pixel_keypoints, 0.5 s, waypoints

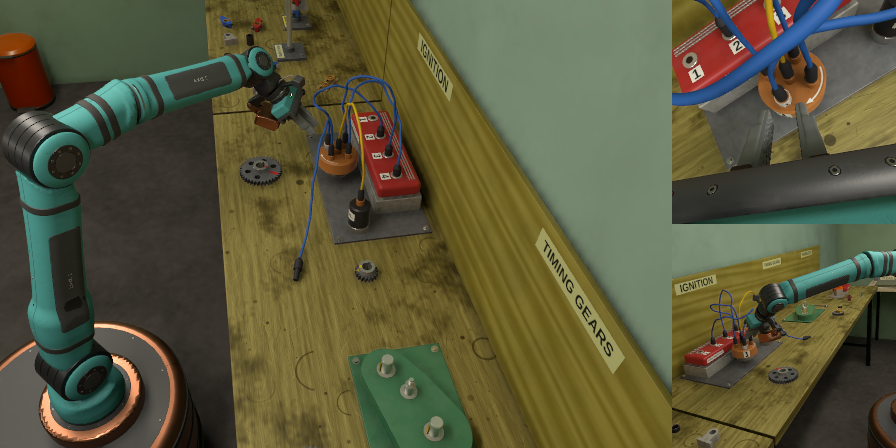R -65 -263 1525, 64 58 51, -16 74 -65, 25. Camera 1884, 3 -71 -71

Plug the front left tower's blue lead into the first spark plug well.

R427298496461340487452358494
